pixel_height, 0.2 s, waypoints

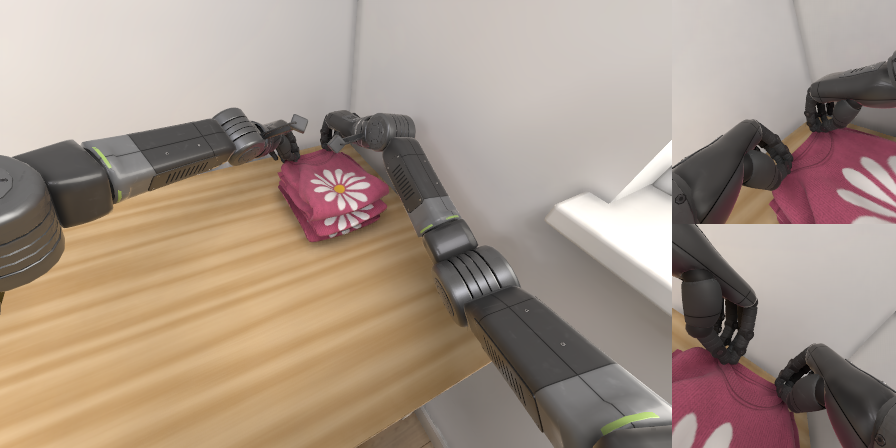R -7 405 640, -30 88 36, -45 -47 76, 0, tips 15 47 122, 21 54 125, 3 54 125, -13 49 122, -28 51 109. L -86 403 585, 32 90 28, 8 27 -96, 0, tips 16 -47 121, 21 -54 125, 4 -57 125, -12 -51 122, -28 -53 110. Base. Camera 479, 2 73 68, 100 -3 0

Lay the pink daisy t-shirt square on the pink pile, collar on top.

R327147071500501500500t501511495i499490496m501495498r500501500l500500500 L293158073499502499500t501490495i499510496m500505498r500499500l500500500 B500500500
